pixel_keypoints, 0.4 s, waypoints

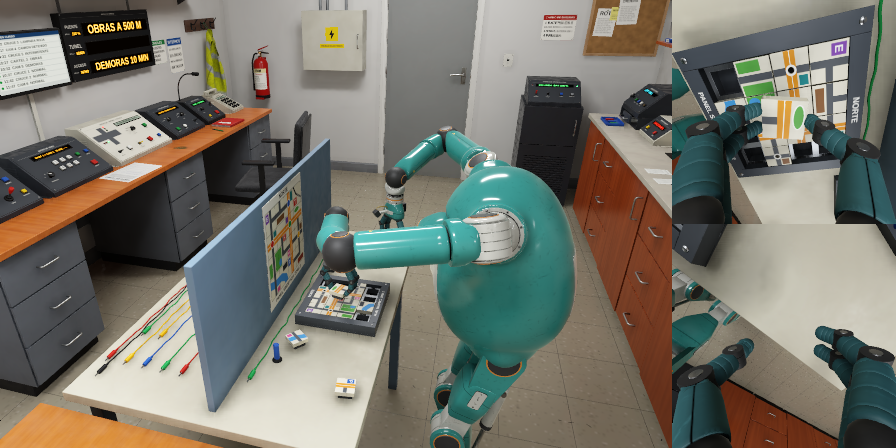R 204 55 1721, 1 90 43, -47 -37 80, 68, tips 0 -43 146, 12 42 146, -12 42 147. L 11 197 1491, 4 91 41, -87 -17 46, 44, tips 0 30 145, 12 -30 146, -12 -30 147. Base. Camera 910, -1 -90 -43

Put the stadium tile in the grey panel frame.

R557476500564530497548513502t500500500i500500500m500500500 L504521559498568553512571564t500486497i500509498m500510497 B500500500
